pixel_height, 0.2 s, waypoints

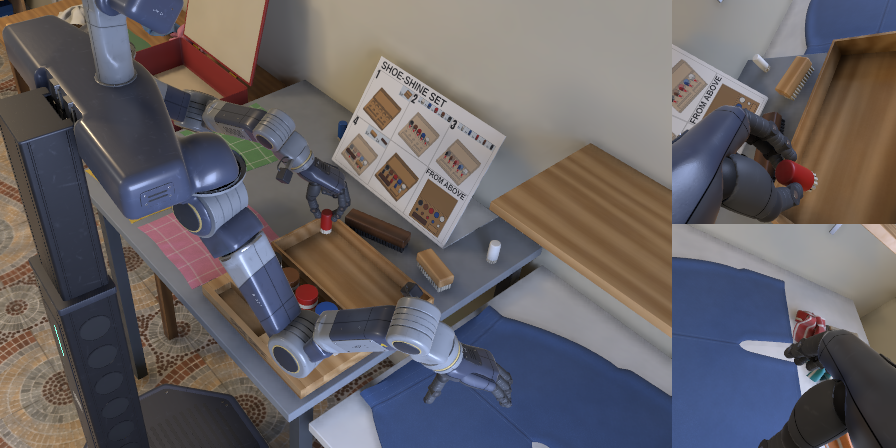R 253 1077 774, 0 100 0, 98 0 19, 96, tips 15 -12 123, 21 106 124, 4 106 125, -13 107 122, -28 104 102. L 23 1150 1292, 0 100 -1, -100 0 3, 19, tips 15 -29 125, 23 -64 125, 6 -64 126, -10 -43 56, -22 -42 51. Base. Camera 1290, 3 67 74, 100 -4 0

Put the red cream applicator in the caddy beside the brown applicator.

R463392213 L317225140500506500485t500491498i499503499m500505498r500501500l501501501 B500500500
